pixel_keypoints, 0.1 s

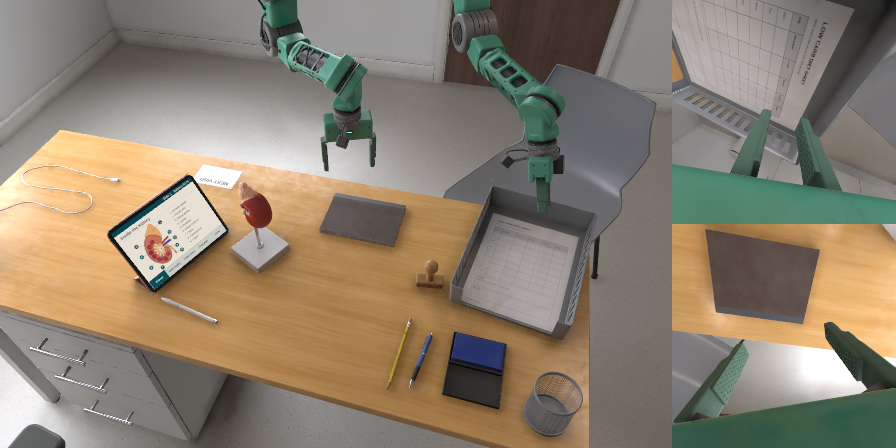R 33 -153 1344, 5 68 73, -99 10 -3, 104. L 495 -36 1281, 17 91 38, 44 -42 79, 33. Base. Camera 1013, -5 -68 -73

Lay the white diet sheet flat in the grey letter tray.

R511349500 L708383471712447484707469460 B500500500
